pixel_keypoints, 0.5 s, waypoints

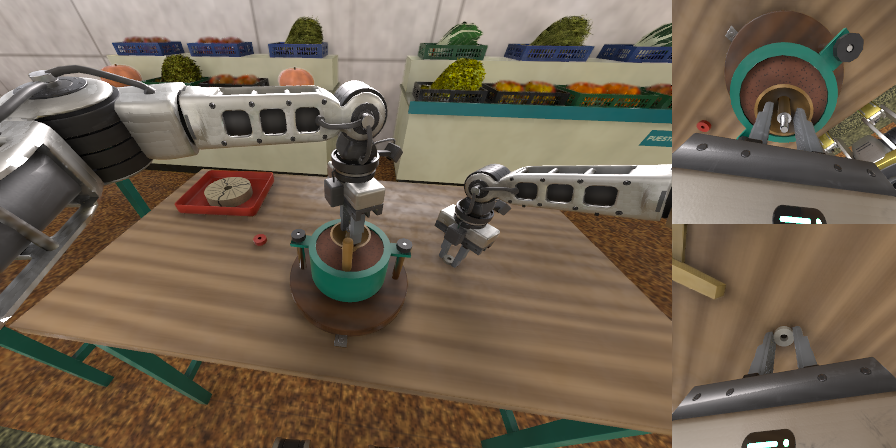R 282 82 553, 0 75 66, 55 55 -63, 26. L 28 13 424, 0 75 66, 39 60 -69, 30. Base. Head 3 41. Camera 440, 0 -75 -66

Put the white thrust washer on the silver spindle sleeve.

R633476453609532446617540474 L518385418523494433507472433
